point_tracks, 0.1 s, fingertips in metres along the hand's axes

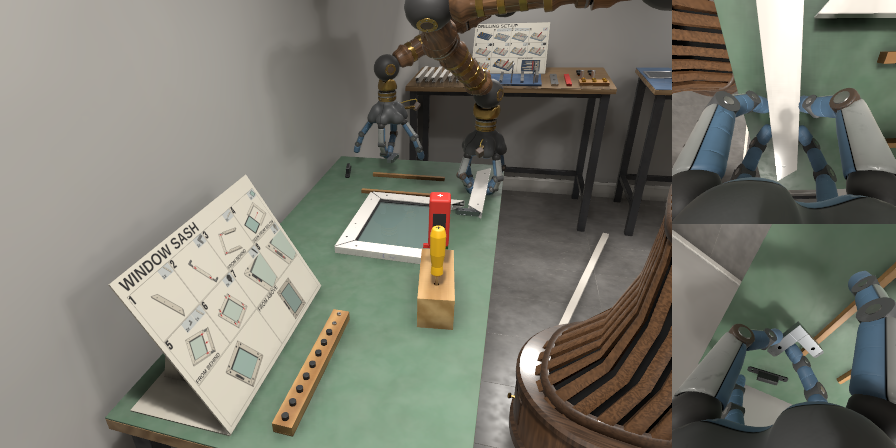R 179 -247 1734, 7 88 46, -43 44 -79, 13, tips 0 -16 178, 116 0 177, 0 16 178, -117 0 176. L 444 -116 1547, 5 90 44, -91 22 -34, 49, tips 0 36 178, 35 -3 177, 3 -33 177, -36 3 176. Base. Camera 653, -6 -89 -46
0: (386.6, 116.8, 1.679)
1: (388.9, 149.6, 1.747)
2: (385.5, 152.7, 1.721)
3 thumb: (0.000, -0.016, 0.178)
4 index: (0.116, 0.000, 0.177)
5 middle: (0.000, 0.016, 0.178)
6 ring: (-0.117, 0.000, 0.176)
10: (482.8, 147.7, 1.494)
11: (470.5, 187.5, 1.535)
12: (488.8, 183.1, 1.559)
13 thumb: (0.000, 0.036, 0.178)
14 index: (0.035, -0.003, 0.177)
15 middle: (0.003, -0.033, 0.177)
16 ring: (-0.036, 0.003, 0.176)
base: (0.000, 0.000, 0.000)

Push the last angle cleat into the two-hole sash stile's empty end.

0: (399.4, 116.1, 1.677)
1: (400.4, 149.5, 1.741)
2: (399.0, 151.4, 1.724)
3 thumb: (0.000, -0.004, 0.171)
4 index: (0.116, 0.000, 0.176)
5 middle: (0.000, -0.002, 0.167)
6 ring: (-0.116, 0.000, 0.177)
10: (482.7, 148.1, 1.495)
11: (472.4, 187.5, 1.538)
12: (486.7, 184.2, 1.556)
13 thumb: (0.000, 0.022, 0.171)
14 index: (0.019, 0.012, 0.170)
15 middle: (-0.010, -0.017, 0.169)
16 ring: (-0.021, -0.011, 0.170)
